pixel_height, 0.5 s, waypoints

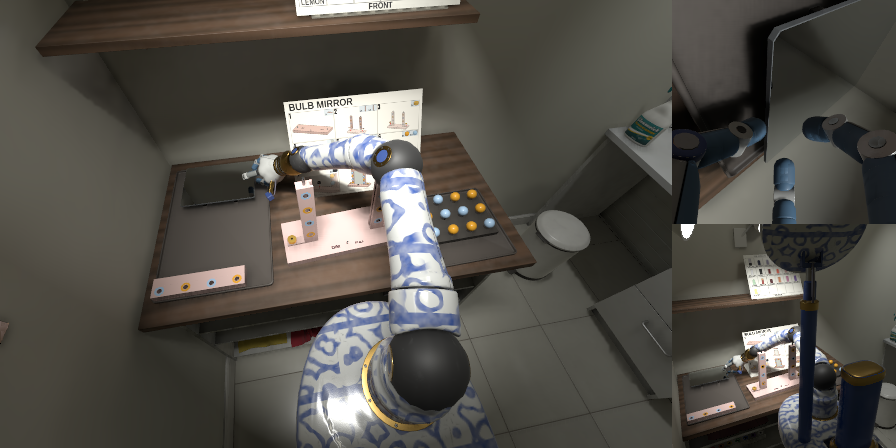R -272 702 686, -73 59 35, -53 -81 26, 34, tips 0 -25 146, 22 12 146, -21 13 147. Base. Head -10 55. Camera 755, 0 82 57, 100 0 0

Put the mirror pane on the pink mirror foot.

R247174036501500500501t500499501i499499500m501500500 B500500500 E500500
